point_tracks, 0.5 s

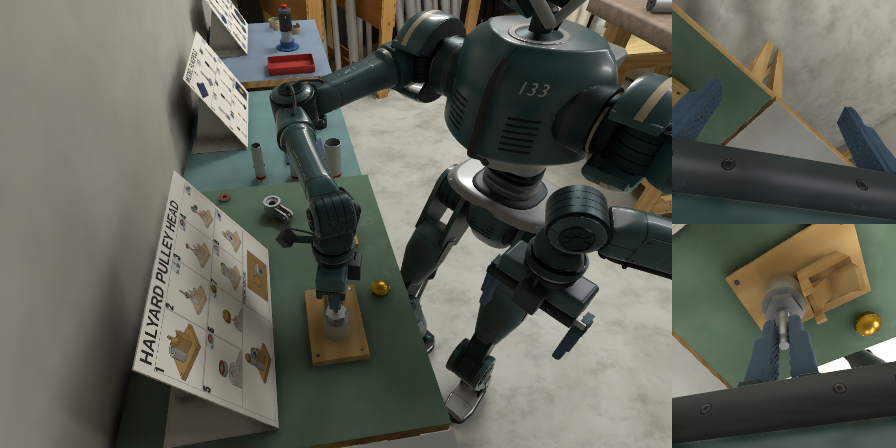R -1 136 756, 3 72 69, 11 -69 71, 11. L 274 144 611, 2 72 70, 66 52 -55, 110. Base. Camera 746, -2 -72 -69
0: (332.8, 254.0, 0.672)
1: (333.7, 305.0, 0.745)
2: (335.6, 291.0, 0.767)
10: (548.4, 268.8, 0.527)
11: (563.1, 351.2, 0.575)
12: (483.2, 293.9, 0.647)
base: (0.000, 0.000, 0.000)

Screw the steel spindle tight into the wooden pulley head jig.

0: (332.7, 254.2, 0.673)
1: (329.9, 300.7, 0.753)
2: (339.4, 295.7, 0.760)
10: (548.6, 269.0, 0.527)
11: (563.3, 351.4, 0.575)
12: (483.4, 294.0, 0.647)
